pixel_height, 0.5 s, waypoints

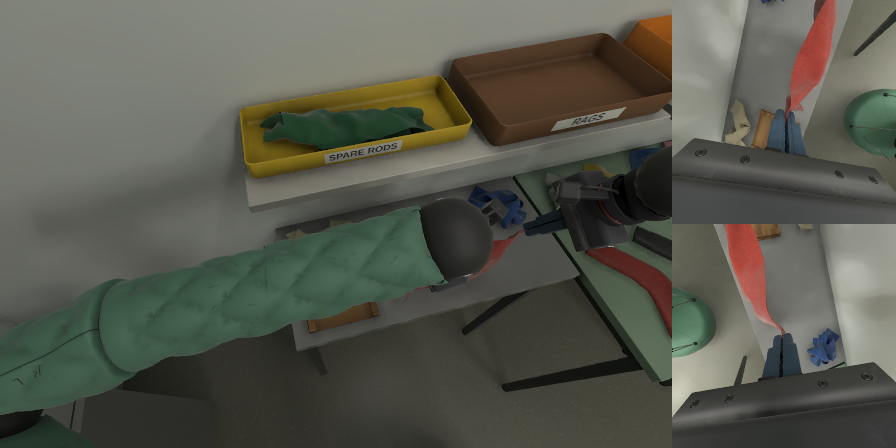R 337 487 286, -30 92 25, -15 -30 94, 1. L 143 488 237, 15 92 36, 30 30 -90, 2. Base. Camera 748, -2 85 52, 100 3 0

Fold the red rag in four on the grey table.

R533227261500500500499 L426254260500500500498 B500500500
